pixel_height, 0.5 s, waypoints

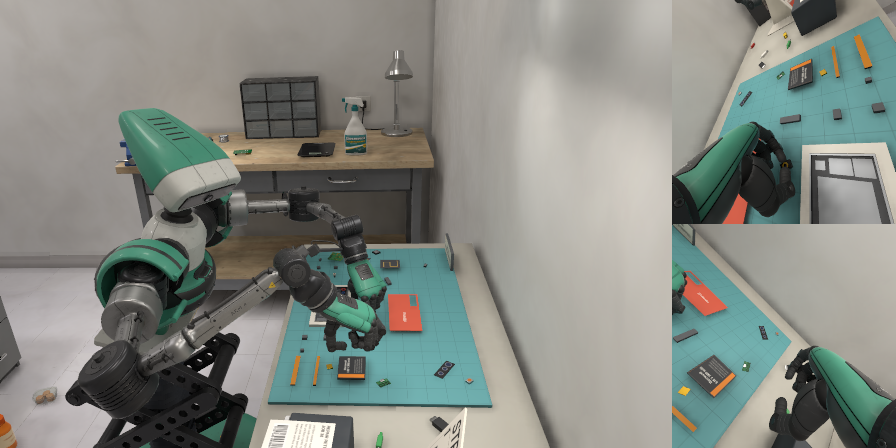R 10 612 807, 0 100 0, 99 0 12, 16, tips 17 25 106, 17 69 107, 6 43 74, -10 40 66, -22 39 60. L 33 735 1103, -4 100 8, -46 -9 88, 1, tips 17 -34 107, 19 -57 108, 7 -44 65, -10 -41 57, -21 -41 52. Base. Camera 752, -2 40 92, 100 4 0

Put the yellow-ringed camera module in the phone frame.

R354350140500500500499t500500500i500500500m500500501r500500500l500500500 L351298037499444500499t500493497i501506497m500499498r500499499l500499499
